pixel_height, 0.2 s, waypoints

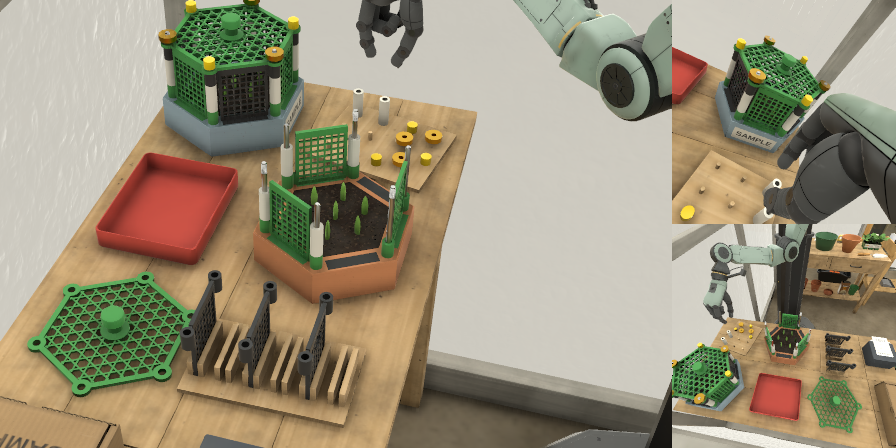R 101 865 1390, -10 99 -8, -88 -5 48, 14, tips 19 33 149, 21 79 150, 8 53 89, -13 48 80. Camera 1038, 2 67 75, 100 -3 0

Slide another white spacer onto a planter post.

R386067122501513500499t500500500i500500500m500500500r500500500
